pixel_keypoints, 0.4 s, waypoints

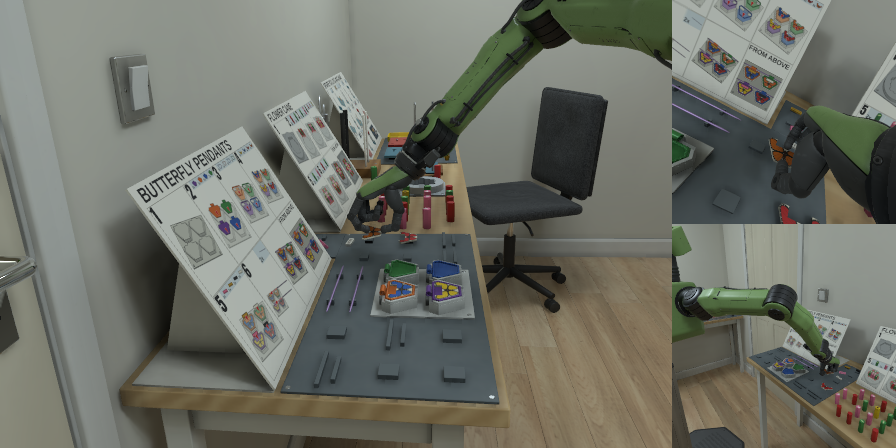R 76 21 1120, -3 98 18, -99 -6 16, 10, tips 18 29 107, 18 64 109, 6 44 68, -10 42 60. Base. Camera 421, -6 -94 -32

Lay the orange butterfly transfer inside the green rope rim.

R558444414557543418544541418t500500499i499498499m500500502r500499502 B500500500
